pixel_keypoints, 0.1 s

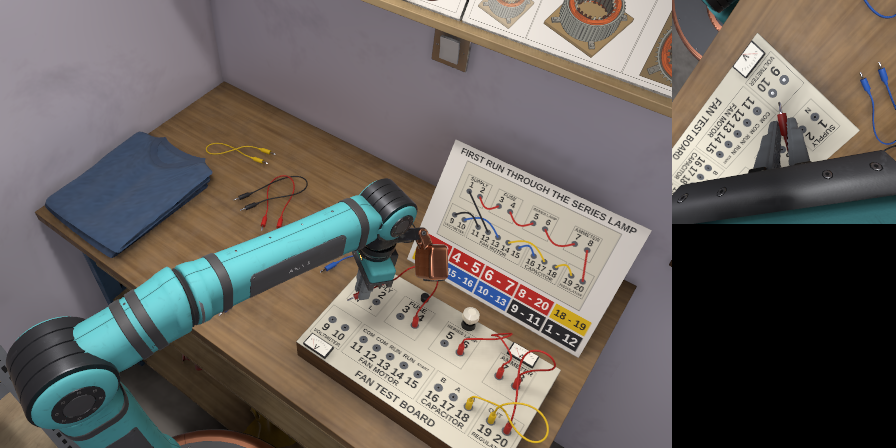R 52 129 1223, -15 69 71, -30 -72 63, 10. Camera 1153, -1 -66 -75

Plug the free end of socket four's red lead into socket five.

R545551481547612490543601485
